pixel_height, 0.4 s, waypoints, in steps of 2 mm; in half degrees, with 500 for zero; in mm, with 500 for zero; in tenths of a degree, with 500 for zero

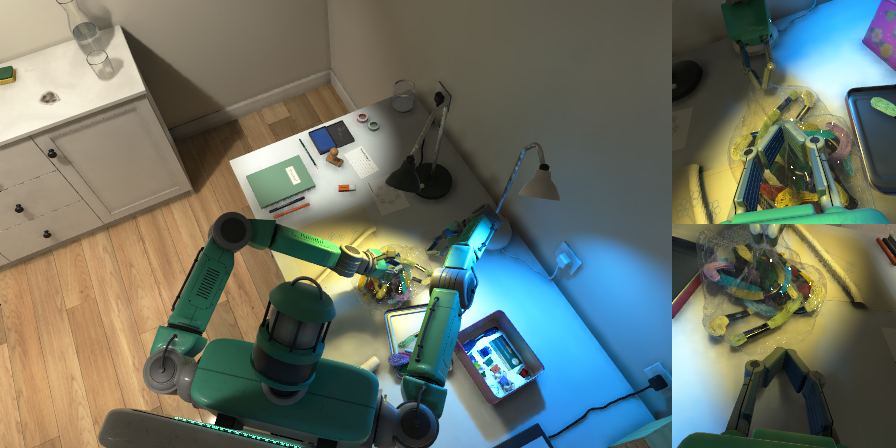R 245 1566 766, -71 68 -15, -21 0 98, 0. L 133 1511 692, 70 67 23, 31 0 -95, 3. Base. Camera 2345, -3 87 49, 100 4 0

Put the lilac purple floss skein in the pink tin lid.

R405268397495459514500 L396265417500500500502 B500500500
